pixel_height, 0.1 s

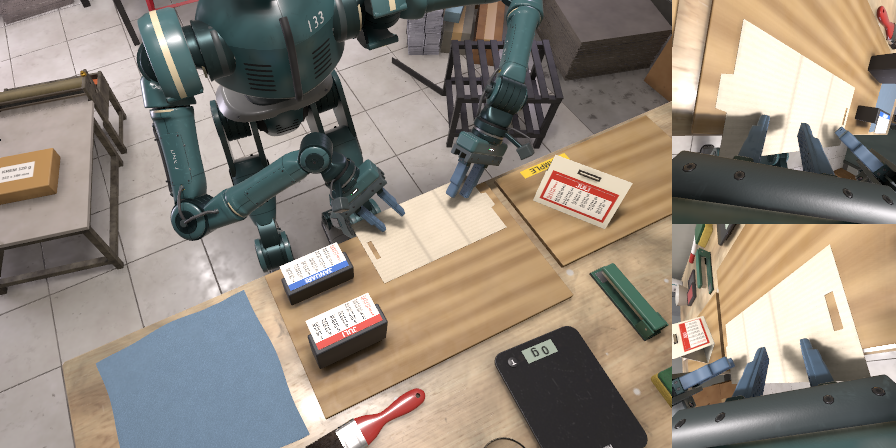R 70 861 537, 68 68 -28, -73 59 -35, 41. L 219 862 598, -37 78 -51, -74 -58 -34, 37. Base. Camera 908, -4 85 52, 100 5 0

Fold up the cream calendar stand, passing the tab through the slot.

R371219048508496491487 L467180049503506511489 B500500500
